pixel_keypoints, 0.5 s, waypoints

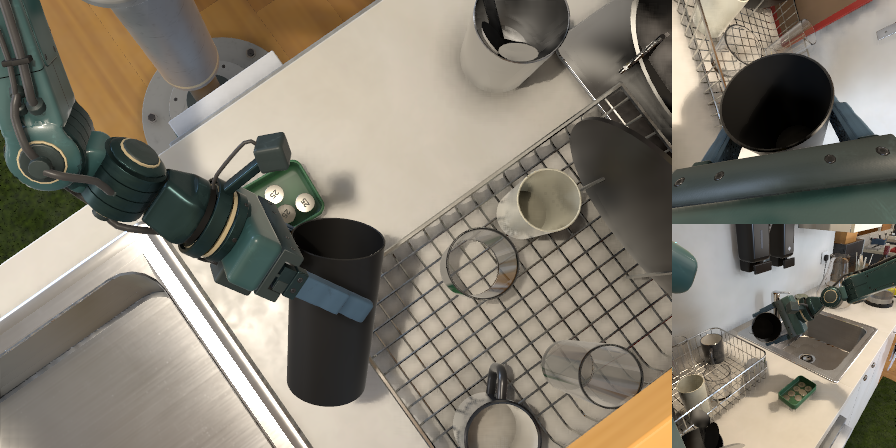R 4 53 702, 79 40 46, 28 43 -86, 84. Camera 1826, 0 -11 -99

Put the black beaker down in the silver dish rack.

R440568438550550428563688476
